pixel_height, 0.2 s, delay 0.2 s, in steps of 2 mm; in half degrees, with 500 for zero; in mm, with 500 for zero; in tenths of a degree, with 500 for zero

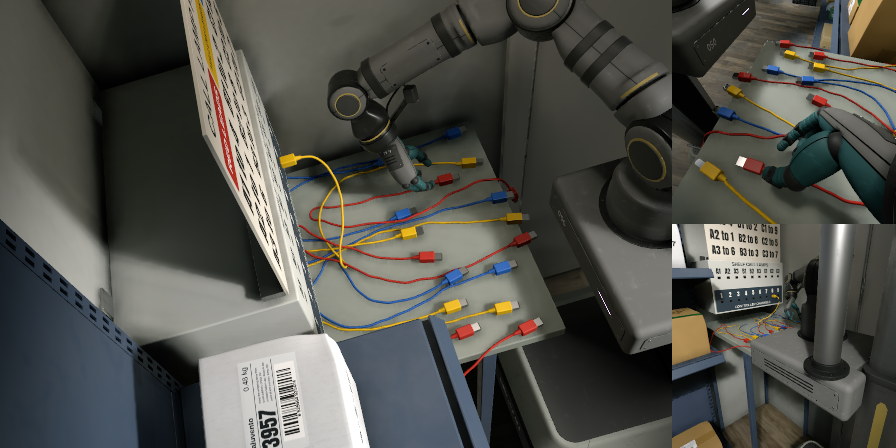R -3 987 708, 51 79 34, 7 36 -93, 14, tips 13 21 104, 13 58 105, 5 37 62. Base. Camera 1883, -14 84 53, 99 17 0

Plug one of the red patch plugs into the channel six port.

R427173443472475499500t500500501i500500500m500500499 B500500500
